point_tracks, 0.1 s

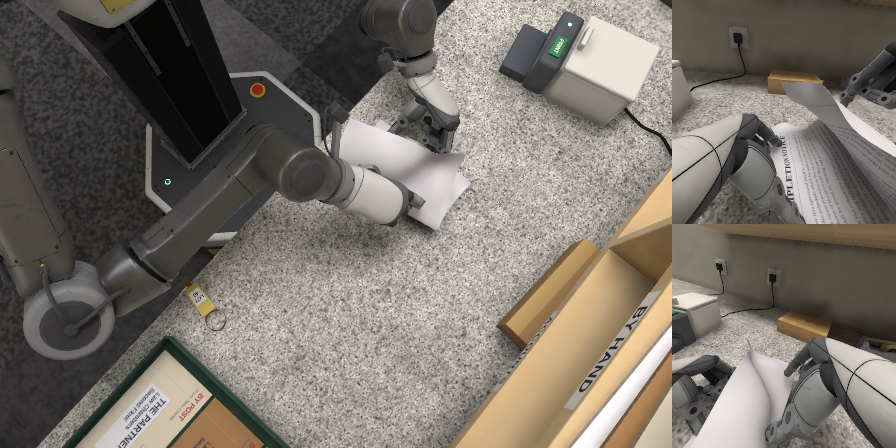R 93 -61 890, 24 -16 96, 83 54 -12, 49, tips 11 6 134, 16 95 136, 7 47 80, -11 43 71. L 143 -126 992, -30 70 65, -89 -44 7, 70, tips 9 8 134, 17 -109 135, 7 -47 80, -11 -43 72. Camera 953, -1 -23 -97
0: (380.9, 193.2, 0.775)
1: (374.5, 174.0, 0.894)
2: (410.9, 196.7, 0.886)
3: (0.011, 0.006, 0.134)
4: (0.016, 0.095, 0.136)
5: (0.007, 0.047, 0.080)
6: (-0.011, 0.043, 0.071)
10: (443.1, 96.1, 0.914)
11: (392.4, 142.2, 0.995)
12: (437.6, 163.8, 0.988)
13: (0.009, 0.008, 0.134)
14: (0.017, -0.109, 0.135)
15: (0.007, -0.047, 0.080)
16: (-0.011, -0.043, 0.072)

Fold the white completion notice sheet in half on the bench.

0: (381.3, 193.4, 0.776)
1: (374.8, 174.1, 0.895)
2: (411.3, 197.0, 0.886)
6: (-0.011, 0.043, 0.072)
10: (443.0, 96.7, 0.916)
11: (392.3, 142.5, 0.997)
12: (437.5, 164.2, 0.990)
14: (0.016, -0.111, 0.134)
